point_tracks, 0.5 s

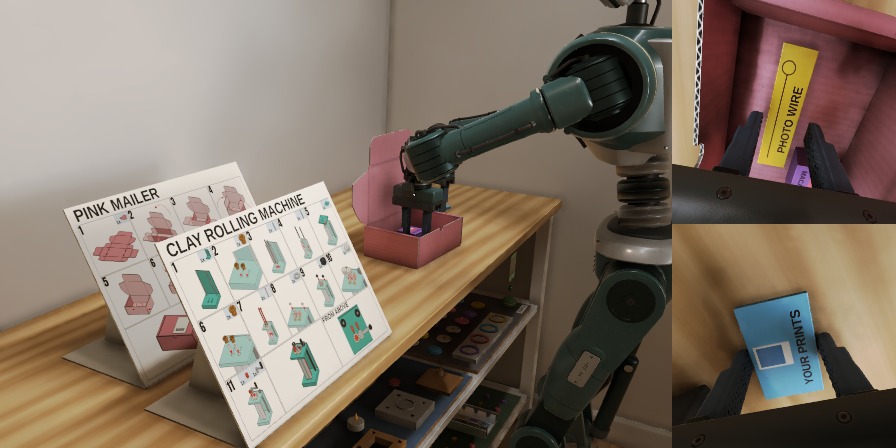R 285 -55 2076, -2 95 30, 66 24 -71, 61. L 191 28 1691, -1 96 29, -81 -18 56, 40. Base. Camera 570, 2 -95 -30
0: (434.6, 164.3, 2.040)
1: (421.7, 201.2, 2.105)
2: (442.7, 207.3, 2.047)
10: (417.1, 186.0, 1.656)
11: (403.9, 232.4, 1.708)
12: (425.8, 237.1, 1.675)
base: (0.000, 0.000, 0.000)

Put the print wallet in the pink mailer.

0: (434.6, 164.3, 2.040)
1: (422.5, 201.5, 2.103)
2: (441.9, 207.1, 2.049)
10: (407.0, 153.2, 1.579)
11: (393.5, 202.9, 1.630)
12: (416.3, 207.2, 1.597)
